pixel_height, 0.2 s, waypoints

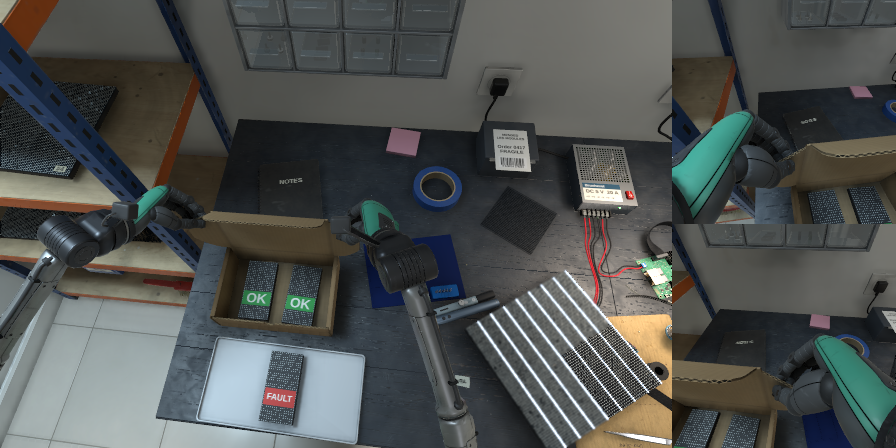R -22 672 323, -56 82 14, 30 4 95, 0, tips 16 39 124, 21 52 124, 5 52 124, -13 51 122, -28 51 109. L -290 666 350, 58 81 2, 7 -3 -100, 0, tips 15 -41 124, 20 -54 125, 4 -53 126, -13 -52 122, -27 -51 109. Base. Camera 862, -5 89 45, 100 5 0

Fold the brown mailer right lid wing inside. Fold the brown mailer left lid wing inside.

R340234190494521506500t502518493i499491496m500495498r501495498l500500500 L199223195492479495500t502479491i500510496m501507497r501504498l500500500 B500500500
